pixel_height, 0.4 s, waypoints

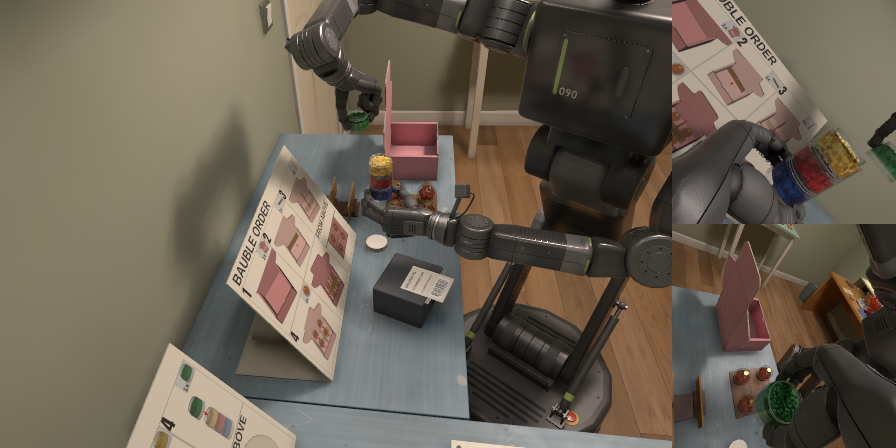R 8 521 965, 0 100 0, 77 0 64, 44, tips 15 17 124, 24 76 126, 6 76 125, -10 42 56, -22 42 51. L 49 640 852, -38 1 92, 92 0 38, 45, tips 14 -14 124, 23 -74 126, 6 -74 125, -10 -38 58, -22 -42 51. Base. Camera 829, -5 64 76, 100 7 0

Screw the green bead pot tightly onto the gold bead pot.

R386126329501435500485t502531491i498483497m500485496r500500500l501499501 L380192189500500500485t503472494i499514497m500514495r500500500l501501500 B500500500
